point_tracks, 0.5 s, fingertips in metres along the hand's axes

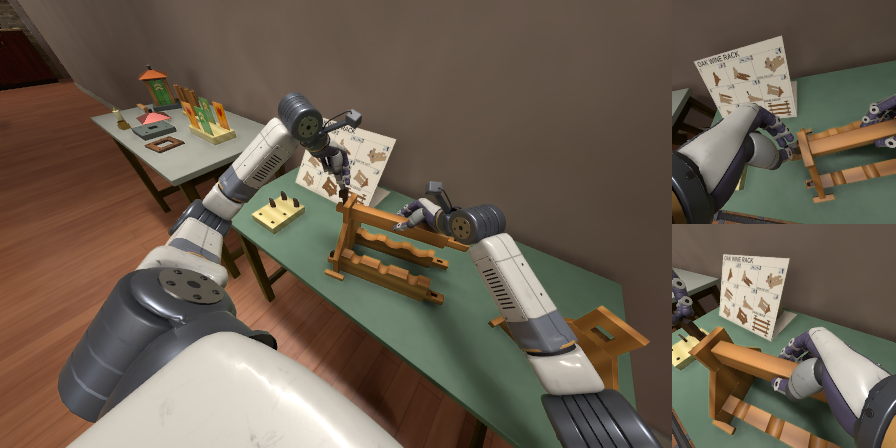R 176 -6 629, -61 37 70, 36 -65 67, 23, tips 14 26 124, 20 64 126, 4 64 125, -13 63 122, -28 61 109. L 20 -115 620, 24 81 54, -28 59 -76, 5, tips 15 -36 125, 24 -57 126, 7 -56 126, -10 -40 66, -21 -39 60. Base. Head 40 44. Camera 1421, 0 -72 -69
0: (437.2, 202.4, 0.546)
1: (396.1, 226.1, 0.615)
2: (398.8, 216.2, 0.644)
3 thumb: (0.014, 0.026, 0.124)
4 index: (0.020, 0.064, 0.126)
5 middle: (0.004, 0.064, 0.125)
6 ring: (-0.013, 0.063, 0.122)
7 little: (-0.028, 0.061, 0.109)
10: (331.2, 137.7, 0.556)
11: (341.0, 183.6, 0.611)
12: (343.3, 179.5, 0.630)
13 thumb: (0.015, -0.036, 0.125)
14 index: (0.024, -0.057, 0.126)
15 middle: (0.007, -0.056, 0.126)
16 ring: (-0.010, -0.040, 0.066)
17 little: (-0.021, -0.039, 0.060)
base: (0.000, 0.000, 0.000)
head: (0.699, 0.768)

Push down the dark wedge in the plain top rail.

0: (437.1, 202.3, 0.545)
1: (396.5, 224.2, 0.619)
2: (398.2, 217.8, 0.638)
3 thumb: (0.015, 0.058, 0.112)
4 index: (0.020, 0.045, 0.119)
5 middle: (0.004, 0.056, 0.122)
6 ring: (-0.013, 0.060, 0.121)
7 little: (-0.026, 0.059, 0.109)
10: (331.5, 142.9, 0.564)
11: (341.4, 187.2, 0.621)
12: (343.2, 183.9, 0.636)
13 thumb: (0.016, -0.049, 0.122)
14 index: (0.023, -0.048, 0.124)
15 middle: (0.006, -0.047, 0.123)
16 ring: (-0.010, -0.040, 0.064)
17 little: (-0.021, -0.039, 0.058)
